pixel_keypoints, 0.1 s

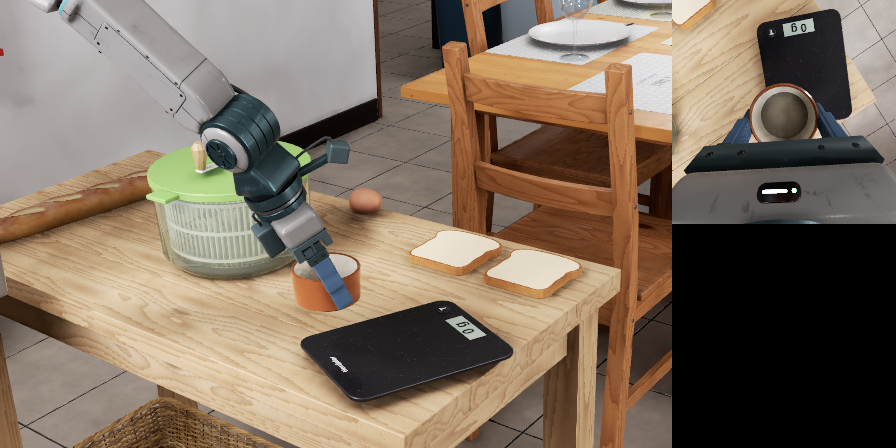R -9 70 1352, 43 76 48, 35 35 -87, 80. Camera 689, -6 -92 -39

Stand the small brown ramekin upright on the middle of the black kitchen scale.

R474490492507582489534628494
